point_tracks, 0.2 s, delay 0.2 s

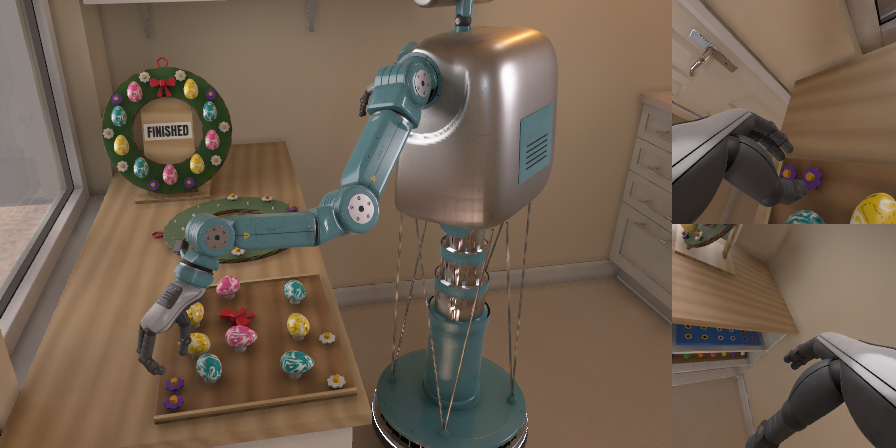R 130 -341 1851, 1 90 44, -77 -28 58, 96, tips 15 -12 123, 21 106 124, 4 106 125. L -283 226 999, 1 90 44, 60 -36 72, 38, tips 15 -20 124, 24 -73 125, 6 -73 125. Base. Camera 719, -1 -90 -44
0: (377.0, 76.6, 1.797)
1: (391.3, 118.0, 1.817)
2: (361.6, 111.7, 1.884)
3: (0.015, -0.012, 0.123)
4: (0.021, 0.106, 0.124)
5: (0.004, 0.106, 0.125)
10: (158.7, 296.5, 0.946)
11: (182.2, 347.1, 1.019)
12: (154.9, 364.8, 0.978)
13: (0.015, -0.020, 0.124)
14: (0.024, -0.073, 0.125)
15: (0.006, -0.073, 0.125)
base: (0.000, 0.000, 0.000)

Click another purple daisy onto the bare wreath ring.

10: (167.8, 312.2, 0.970)
11: (182.4, 366.1, 1.033)
12: (162.0, 378.1, 1.000)
13: (0.015, -0.028, 0.124)
14: (0.024, -0.066, 0.125)
15: (0.006, -0.066, 0.125)
